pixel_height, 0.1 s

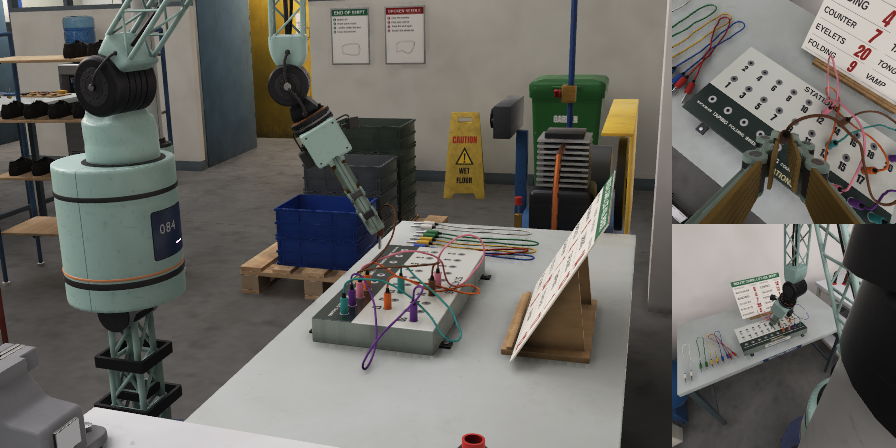R 60 459 1696, 48 88 0, 13 -7 -99, 13. Base. Camera 633, -1 26 96, 100 4 0

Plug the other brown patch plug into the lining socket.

R371234141507506496494 B500500500
